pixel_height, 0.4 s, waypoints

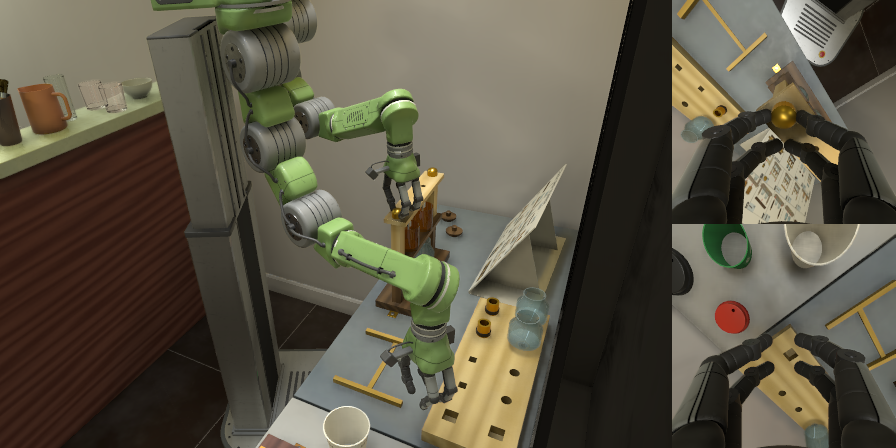R 121 747 633, 0 100 0, -44 0 90, 24, tips 19 -20 146, 18 20 147, -18 20 146, -18 -20 147. L 130 603 1076, 6 100 4, -40 -1 92, 24, tips 18 19 147, 18 -21 147, -18 -9 143, -18 8 143. Base. Camera 878, -3 51 86, 100 6 0

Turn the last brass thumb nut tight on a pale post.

R425390131i500500500m500500500r500500500 L403210275499606501485t500492497i500512496m500501499r500500500 B500500500
